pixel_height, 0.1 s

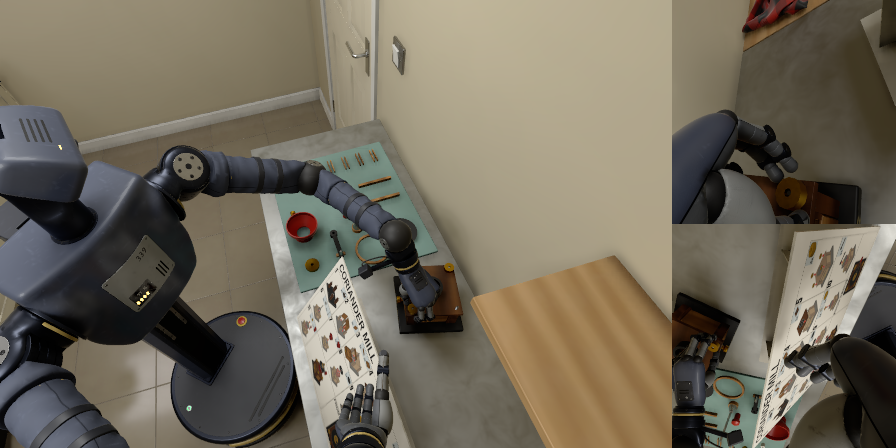R 26 645 146, 17 24 96, -10 97 -23, 96, tips 15 -12 123, 21 106 124, 4 106 125, -13 107 122, -28 104 102. L 132 907 367, 0 100 0, -58 0 82, 31, tips 15 -24 124, 24 -70 126, 6 -70 125, -10 -40 66, -22 -39 59. Base. Camera 1019, -6 82 57, 100 7 0

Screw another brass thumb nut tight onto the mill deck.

R379376374t500500500r500500500 L412308112500500500498t500497500i500503500m500503500r500500500l500500500 B500500500
